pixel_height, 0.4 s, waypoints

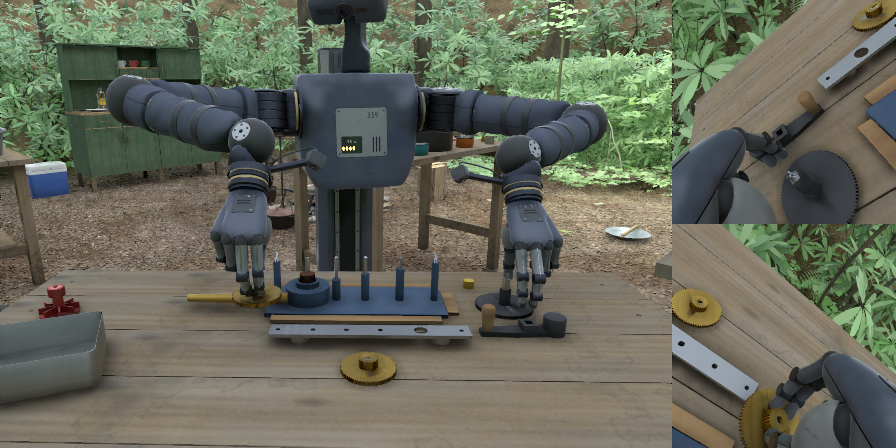R -121 286 692, 0 100 1, -4 1 -100, 15, tips 15 32 124, 23 62 125, 6 61 125, -10 42 56, -22 42 51. L 292 323 762, 0 100 1, 3 -1 100, 88, tips 15 5 124, 24 -98 125, 6 -98 125, -10 -40 66, -21 -39 60. Base. Camera 360, 0 27 96, 100 1 0

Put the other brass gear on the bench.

R229319029499500500485t502516495i499491497m500491496r500500500l500500500 L517285036500500500501t500500500i500500500m500500500r500500500l500500500 B500500500
